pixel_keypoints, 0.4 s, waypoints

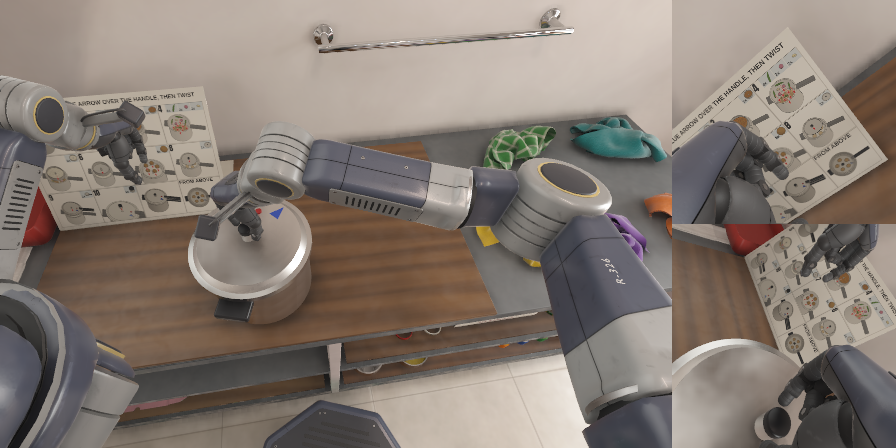R -159 5 568, 0 58 81, -80 -49 35, 21, tips 15 21 125, 15 71 126, 6 43 72, -10 39 63, -21 39 58. L -368 -106 612, 0 58 81, 14 81 -57, 24, tips 15 -20 124, 15 -74 125, 6 -43 74, -10 -40 66, -21 -39 60. Base. Head 12 54. Camera 693, 0 -58 -82

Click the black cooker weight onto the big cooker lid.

R390403432421495439399472449t500492500i500508500m500500502r500500502l500501501 L267332500302425503306403497t500500500i500501500m500500500l500500500
